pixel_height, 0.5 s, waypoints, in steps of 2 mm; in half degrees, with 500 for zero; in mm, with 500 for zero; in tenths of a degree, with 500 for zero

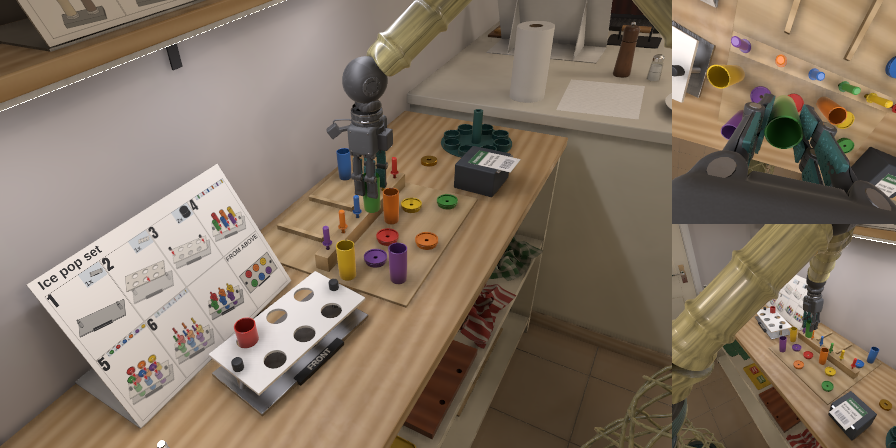R 27 576 962, 0 100 1, 46 -1 89, 35. Base. Camera 1616, -5 58 82, 100 8 0

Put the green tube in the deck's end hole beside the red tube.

R327232520500516501465 B500500500
